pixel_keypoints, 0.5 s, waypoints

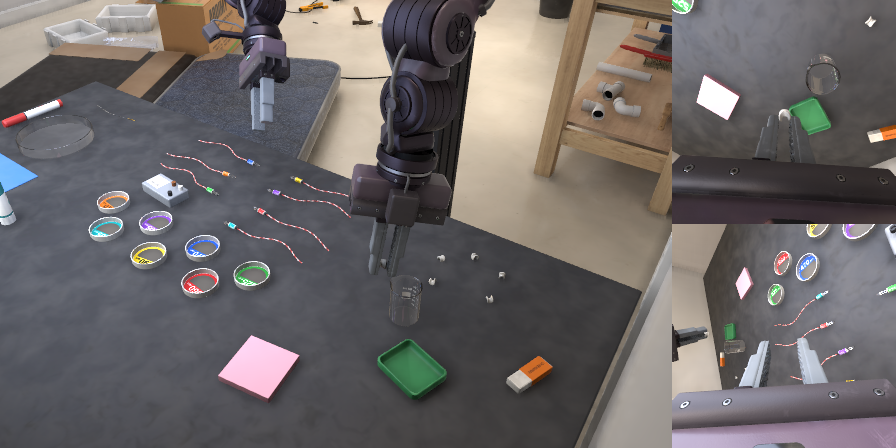R -122 -173 987, 3 98 -18, -45 18 88, 30. L 60 50 743, -15 88 45, 99 12 9, 12. Camera 627, -1 -79 -61

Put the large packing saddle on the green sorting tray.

R426244500431336500421351500 L595455456594605428571603431
